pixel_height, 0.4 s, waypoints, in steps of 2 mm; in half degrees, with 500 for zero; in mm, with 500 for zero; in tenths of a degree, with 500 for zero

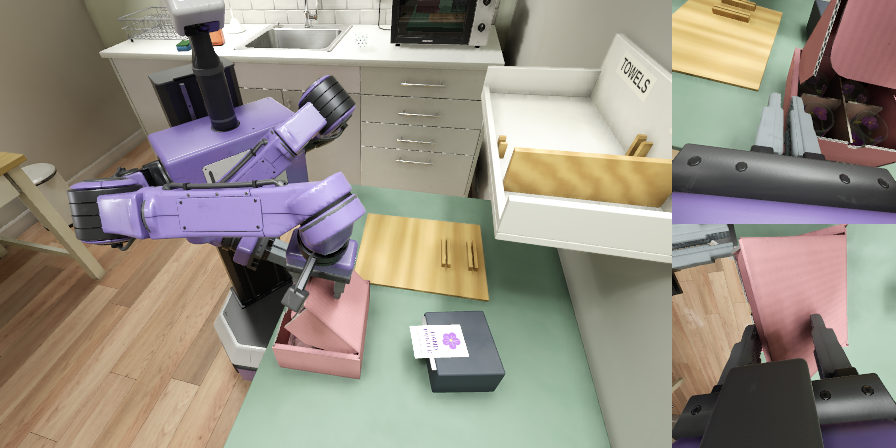R -53 461 348, -13 97 20, 97 17 -18, 55. L -106 528 464, 88 44 -14, -15 -2 -99, 10. Base. Camera 1418, -4 68 73, 100 6 0

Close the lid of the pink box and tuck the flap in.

R306291464493499464499 L298252446500500500501
